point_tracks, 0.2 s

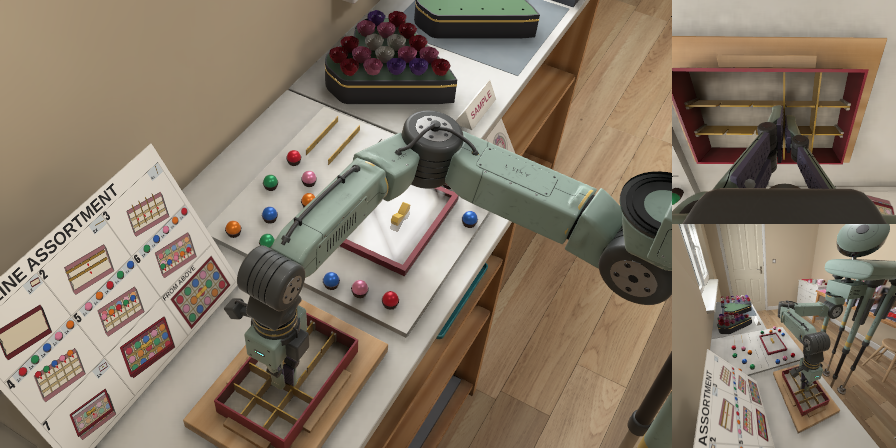R -85 235 1288, 0 67 75, -53 63 -56, 1. Base. Camera 1183, 0 -66 -75
0: (275.5, 331.1, 1.198)
1: (283.6, 370.4, 1.294)
2: (275.8, 380.5, 1.282)
base: (0.000, 0.000, 0.000)

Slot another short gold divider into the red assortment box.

0: (275.5, 331.1, 1.198)
1: (283.4, 370.7, 1.293)
2: (276.0, 380.2, 1.282)
